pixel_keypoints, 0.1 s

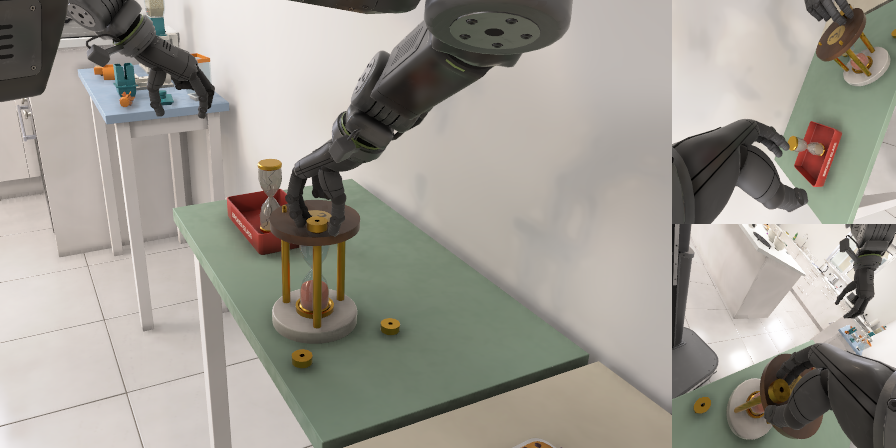R -22 -3 850, 1 91 41, -78 -25 58, 35, tips 13 15 105, 20 63 105, 5 63 105, -9 33 55, -18 32 49. L -241 -178 1054, -4 73 69, -100 3 -9, 50, tips 13 -7 105, 20 -71 106, 5 -70 105, -8 -34 56, -18 -32 50. Base. Camera 533, 1 -91 -42

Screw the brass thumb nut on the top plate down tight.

R480355499503495517457491485t500499500i500500500m500500500r500500500l500500500 L335223500322328500370327500t500500500i500501500m500501500r500500500l500500500 B500500500
